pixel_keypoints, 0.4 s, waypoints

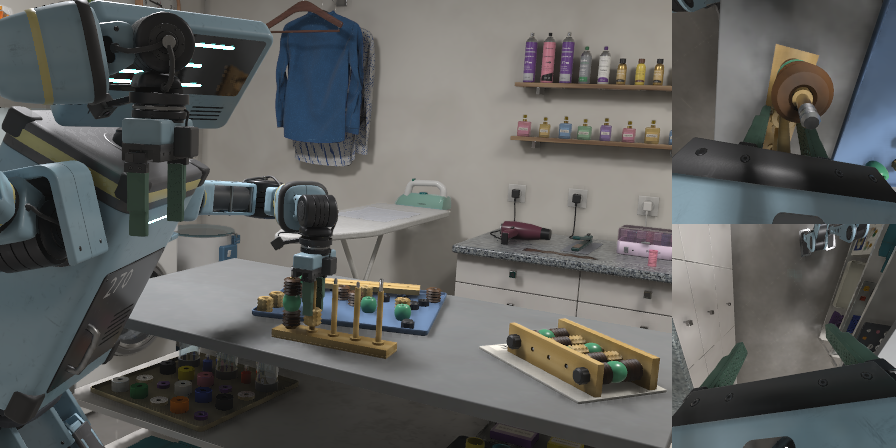R -217 -7 921, -4 99 16, 14 -15 98, 110. L -49 178 1610, -5 99 15, 43 -11 90, 37. Base. Camera 1338, 4 -99 -15

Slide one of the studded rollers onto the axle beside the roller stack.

R324343500 L478541500484618504468628496 B500500500
